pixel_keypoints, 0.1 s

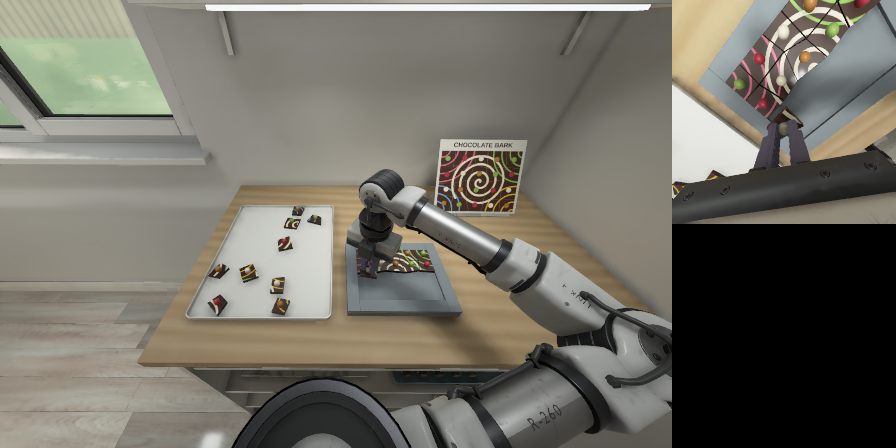R 82 106 558, 0 74 67, 84 36 -40, 13. Base. Head -8 42. Camera 533, 0 -74 -67

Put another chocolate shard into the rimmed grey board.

R535517522526564516535570522 B500500500
